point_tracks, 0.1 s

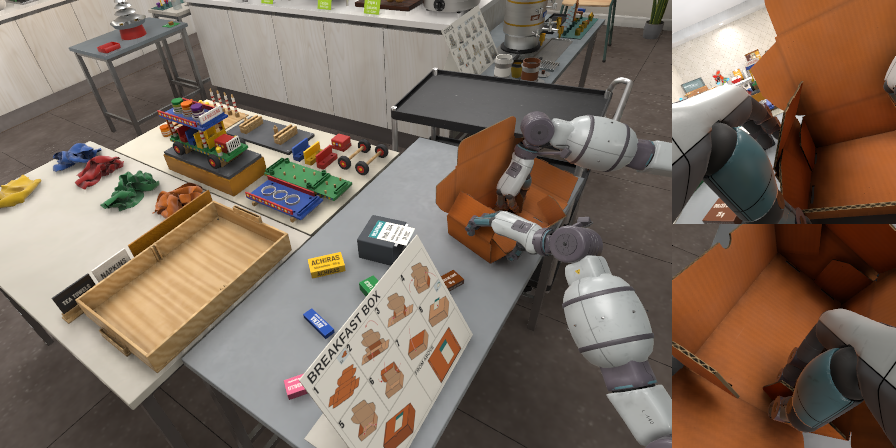R 555 -57 1435, 30 59 75, -78 60 -17, 0, tips 22 41 154, 29 61 154, 6 60 152. L 422 47 1238, -13 40 91, 76 63 -17, 99, tips 21 2 153, 30 -118 154, 6 -117 154. Base. Camera 959, -11 -76 -64
0: (513.1, 179.0, 1.346)
1: (515.8, 202.8, 1.437)
2: (511.2, 206.6, 1.434)
3: (0.022, 0.041, 0.154)
4: (0.029, 0.061, 0.154)
5: (0.006, 0.060, 0.152)
10: (513.9, 222.6, 1.129)
11: (510.8, 254.7, 1.228)
12: (474.5, 226.4, 1.248)
13: (0.021, 0.002, 0.153)
14: (0.030, -0.118, 0.154)
15: (0.006, -0.117, 0.154)
base: (0.000, 0.000, 0.000)

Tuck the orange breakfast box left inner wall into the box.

0: (512.9, 184.4, 1.360)
1: (516.4, 206.9, 1.451)
2: (511.8, 211.0, 1.448)
3: (0.022, 0.062, 0.148)
4: (0.029, 0.052, 0.150)
10: (510.4, 212.9, 1.150)
11: (509.2, 245.6, 1.247)
12: (470.9, 221.7, 1.266)
14: (0.030, -0.117, 0.155)
base: (0.000, 0.000, 0.001)
